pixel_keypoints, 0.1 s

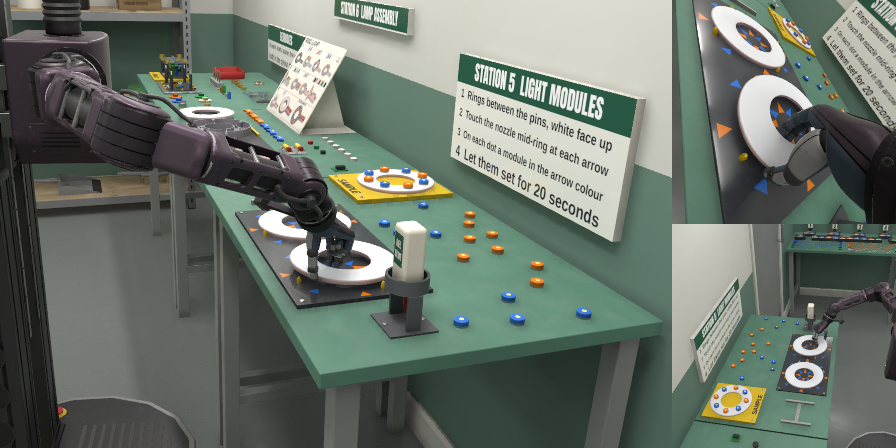R -20 77 1237, -5 94 34, 51 -27 82, 43, tips 13 10 104, 20 66 105, 5 65 105, -8 36 47, -18 35 43. Base. Camera 1303, 4 -94 -34

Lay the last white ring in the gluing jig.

R490467501480574506495561496t501517497i499491499m500492498r500500500l500500500 B500500500
